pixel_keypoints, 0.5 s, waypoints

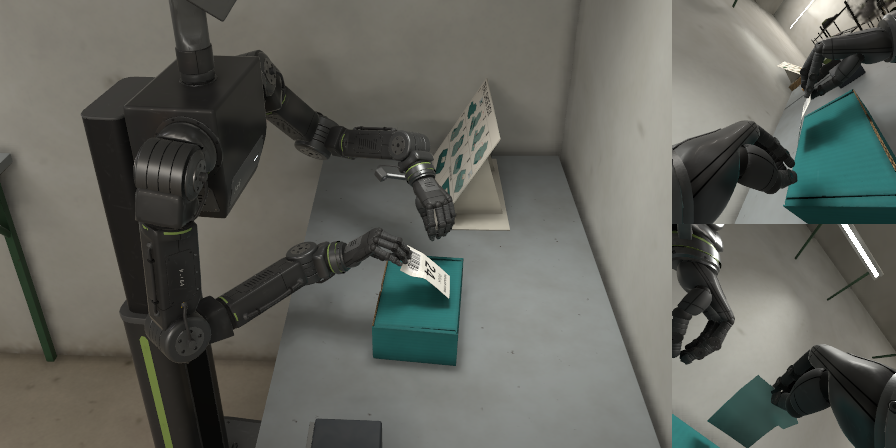R 135 60 1436, 94 35 0, 29 -77 -57, 0, tips 13 34 104, 19 42 105, 4 43 105, -10 40 101, -23 40 92. L 202 21 1544, 15 96 22, -29 -17 94, 3, tips 12 -32 105, 18 -47 106, 3 -47 105, -10 -47 102, -23 -49 92. Base. Camera 990, -5 -85 -53

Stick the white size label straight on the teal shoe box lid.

R510525513563568513567557513t501512495i498491496m500494497r499500500l500500500 L594449485599532484603535488t500500500i500500500m499500500r500499500 B500500500
